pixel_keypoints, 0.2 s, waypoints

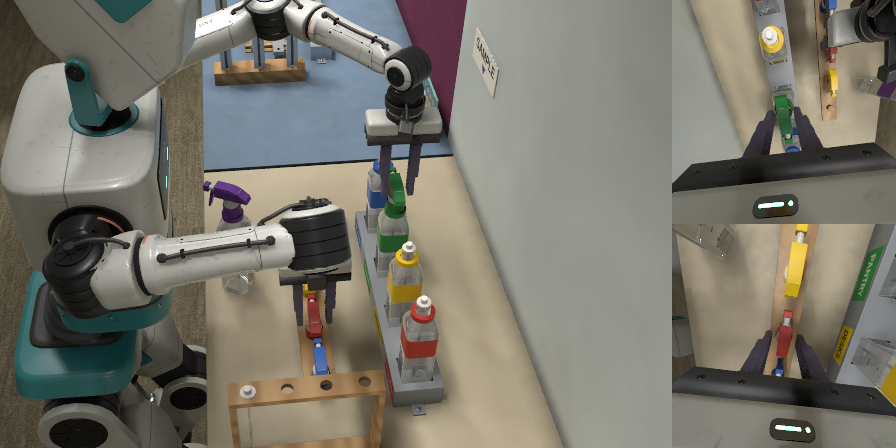R -42 177 1535, -2 73 69, 99 -7 10, 44. L 114 -68 1503, -2 73 68, -100 5 -8, 36. Base. Camera 1241, 2 -73 -68

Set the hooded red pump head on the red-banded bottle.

R478572500470637501486636498 L564368500 B500500500
